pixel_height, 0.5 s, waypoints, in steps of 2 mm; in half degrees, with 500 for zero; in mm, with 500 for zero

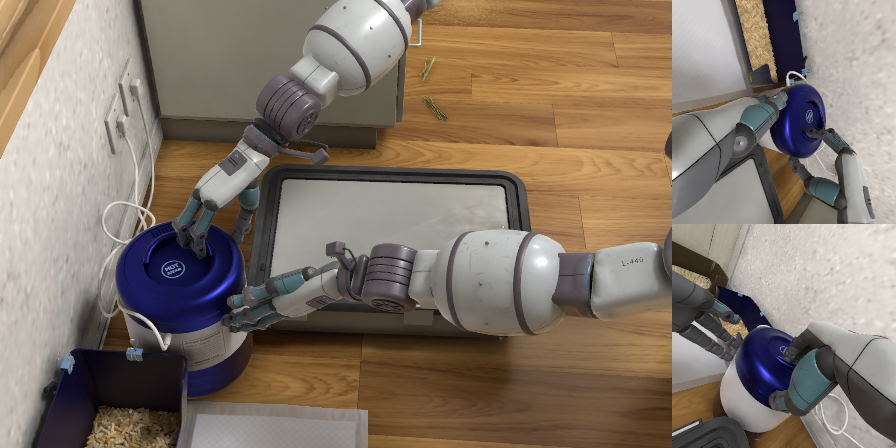R -204 1146 1064, -21 96 -17, -76 -27 -59, 54, tips 24 22 153, 29 95 155, 5 98 154. L -121 1125 1012, -54 10 84, 55 -71 44, 35, tips 72 -128 91, 37 -177 119, 6 -189 126. Camera 1396, 0 72 69, 100 1 0

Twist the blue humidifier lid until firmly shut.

R220244120499505498485t501542488i501467491m501483496 L263252135500500500499t500500500i500501501m500500500
